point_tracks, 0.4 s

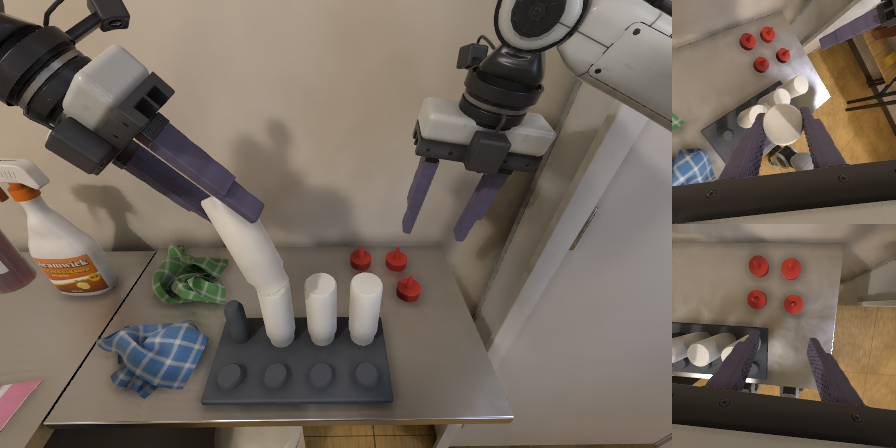R 139 3 434, -11 70 70, 99 15 0, 64. L -112 -12 347, 61 56 57, 75 -18 -63, 45. Base. Head 0 37. Camera 1377, 0 -80 -60
0: (469.4, 151.0, 0.350)
1: (404.4, 220.4, 0.434)
2: (463.2, 229.5, 0.435)
10: (129.5, 135.7, 0.279)
11: (251.6, 206.1, 0.327)
12: (220.0, 217.7, 0.368)
base: (0.000, 0.000, 0.000)
head: (0.001, 0.648)

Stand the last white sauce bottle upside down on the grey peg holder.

0: (457.6, 159.0, 0.364)
1: (404.5, 227.2, 0.452)
2: (461.9, 227.9, 0.451)
10: (126.7, 138.0, 0.281)
11: (237.2, 218.8, 0.337)
12: (212.3, 214.6, 0.377)
